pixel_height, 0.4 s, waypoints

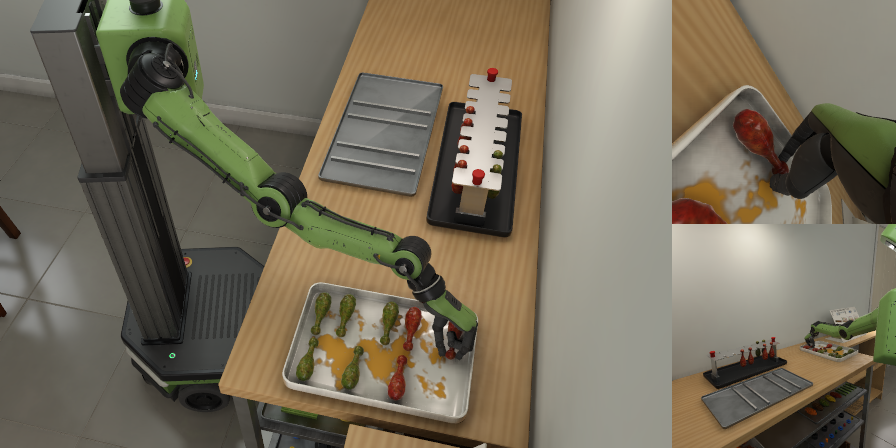R 218 1180 718, -9 90 -43, 97 -3 -26, 8, tips 15 30 125, 16 63 126, 7 43 75, -10 40 66. Base. Camera 1200, -1 74 67, 100 1 0

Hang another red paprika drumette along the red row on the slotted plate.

R451350021500500500492t500507498i500493498m500500495r500501495 B500500500
